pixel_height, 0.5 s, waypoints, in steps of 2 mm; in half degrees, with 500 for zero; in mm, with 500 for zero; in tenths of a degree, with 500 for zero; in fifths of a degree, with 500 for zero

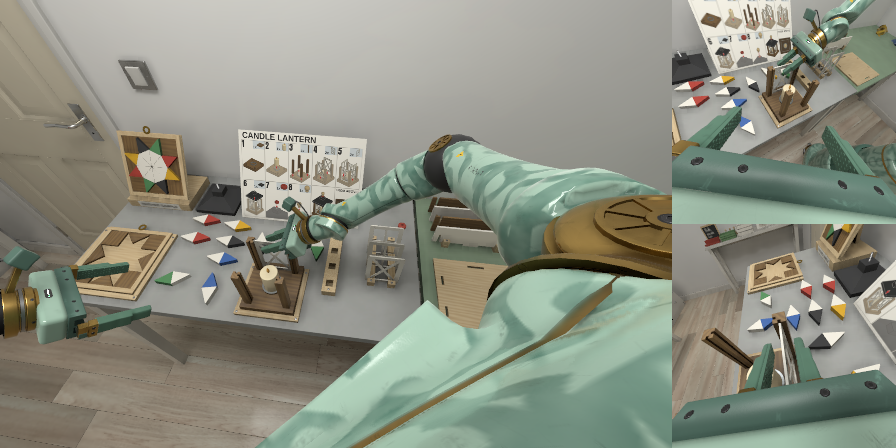R -179 592 444, -84 53 10, 13 1 99, 28. L -375 460 242, 60 58 56, 68 1 -73, 110. Base. Head -38 49. Camera 1545, 0 76 66, 100 0 0

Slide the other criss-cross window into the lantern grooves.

R282236495497498487500 L130288542500500500500 B500500500 E501500
